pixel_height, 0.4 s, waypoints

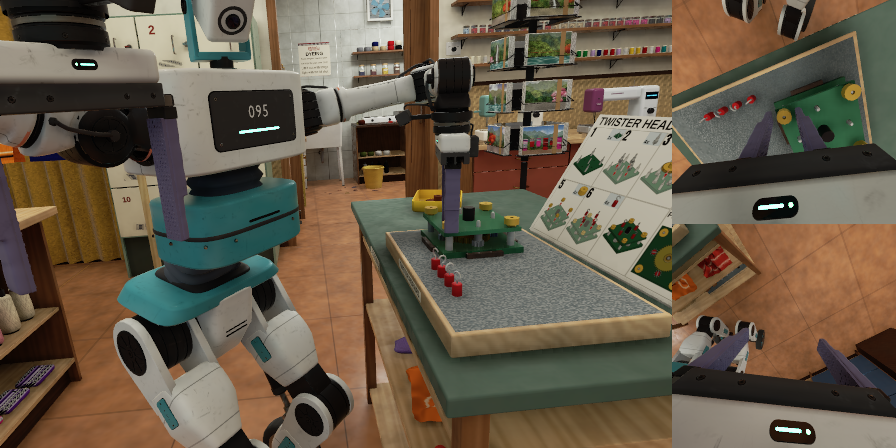R -208 115 361, 0 100 0, -57 0 -82, 128. L 200 233 776, 0 100 0, 15 0 99, 42. Base. Camera 333, -2 28 96, 100 6 0

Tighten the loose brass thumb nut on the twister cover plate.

R108247219 L449221101500395500500 B500500500
